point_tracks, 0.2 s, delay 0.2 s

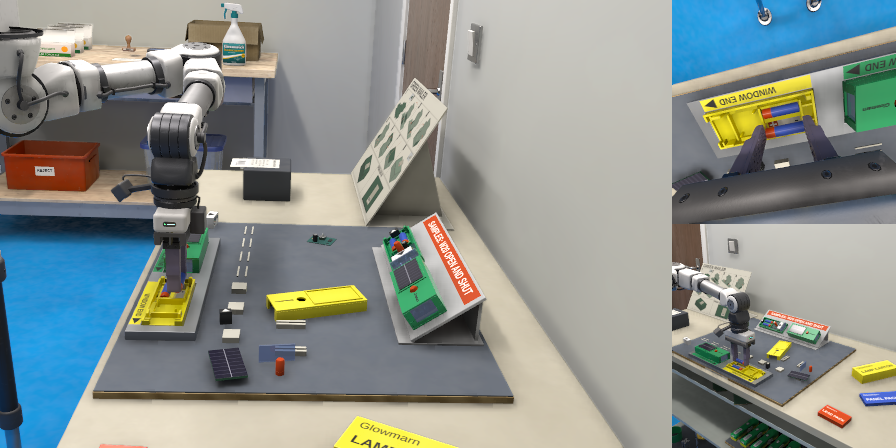R -248 82 1132, -5 94 33, -5 -33 94, 49. Base. Camera 1346, 5 -94 -33
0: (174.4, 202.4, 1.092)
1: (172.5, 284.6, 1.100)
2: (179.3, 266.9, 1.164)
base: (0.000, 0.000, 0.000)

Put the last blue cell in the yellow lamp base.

0: (174.3, 203.9, 1.092)
1: (172.8, 285.4, 1.102)
2: (179.1, 268.8, 1.162)
